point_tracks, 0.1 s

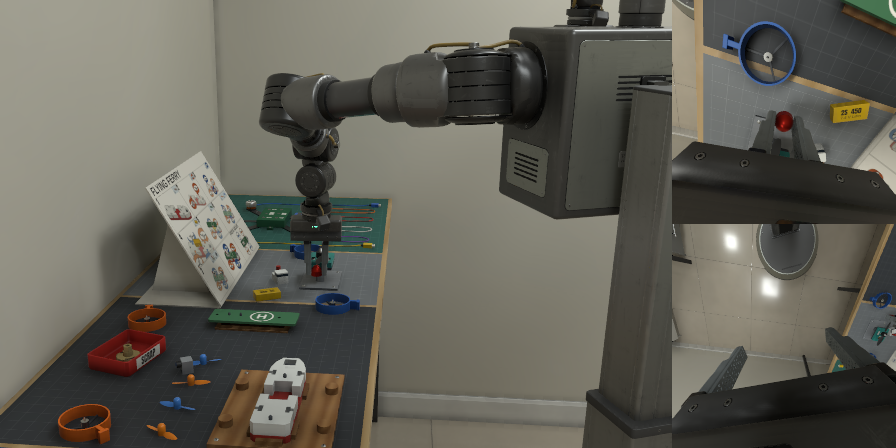R 488 -276 1474, 0 96 28, -96 7 -26, 110. L -44 101 1640, 0 96 28, -100 -1 2, 24. Camera 619, 0 -96 -28
0: (582.6, 24.4, 1.441)
1: (604.8, 85.2, 1.491)
2: (548.2, 86.8, 1.457)
10: (315.3, 216.7, 1.606)
11: (305.8, 268.0, 1.641)
12: (325.3, 268.2, 1.640)

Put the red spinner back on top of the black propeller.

0: (582.8, 24.2, 1.441)
1: (604.9, 85.1, 1.491)
2: (548.4, 86.6, 1.457)
10: (316.4, 193.9, 1.616)
11: (312.3, 245.7, 1.648)
12: (321.0, 245.2, 1.652)
